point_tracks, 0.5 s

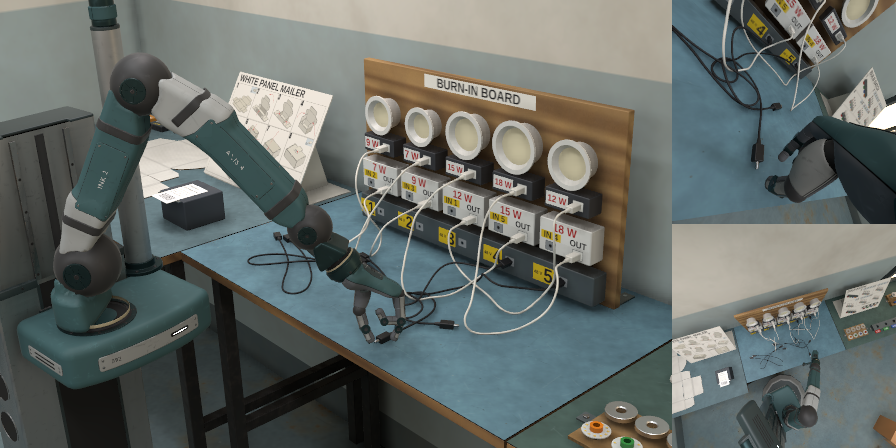R 81 193 1562, 6 97 24, 99 -8 7, 15, tips 16 26 124, 15 68 125, 6 44 74. Base. Camera 802, -5 -92 -38
0: (377.9, 267.9, 1.532)
1: (371.5, 334.5, 1.560)
2: (391.3, 332.7, 1.563)
3: (0.016, 0.026, 0.124)
4: (0.015, 0.068, 0.125)
5: (0.006, 0.044, 0.074)
base: (0.000, 0.000, 0.000)

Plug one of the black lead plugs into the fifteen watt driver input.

0: (376.3, 242.3, 1.523)
1: (370.0, 309.8, 1.551)
2: (390.1, 307.9, 1.554)
